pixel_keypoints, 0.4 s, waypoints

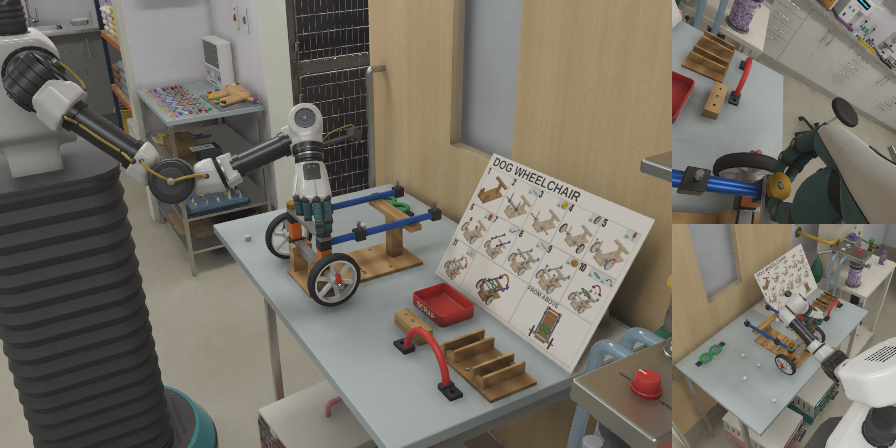R -28 8 1333, 6 91 42, 10 41 -91, 22, tips 13 28 124, 23 65 125, 6 65 125, -10 42 56, -22 41 51. Base. Camera 734, -5 -91 -42

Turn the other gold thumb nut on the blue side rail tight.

R482423500481498501491510499t500498500i500502500m500503500r500500500l501499502 B500500500
